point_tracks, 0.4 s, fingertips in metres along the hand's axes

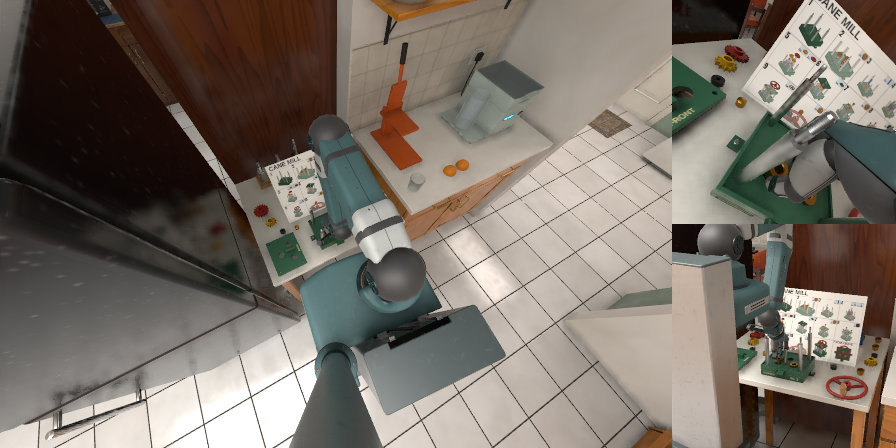R -38 34 1033, -3 49 87, -34 -82 46, 24, tips 15 26 124, 24 65 126, 7 65 125. Base. Camera 1006, 0 -44 -90
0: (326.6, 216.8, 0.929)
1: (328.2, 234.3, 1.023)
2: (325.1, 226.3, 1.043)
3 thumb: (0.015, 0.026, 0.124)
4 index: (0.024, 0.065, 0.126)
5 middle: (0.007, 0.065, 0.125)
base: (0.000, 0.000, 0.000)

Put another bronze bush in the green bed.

0: (327.0, 216.4, 0.930)
1: (328.0, 232.5, 1.028)
2: (326.0, 227.2, 1.041)
3 thumb: (0.017, 0.040, 0.120)
4 index: (0.022, 0.055, 0.123)
5 middle: (0.007, 0.059, 0.123)
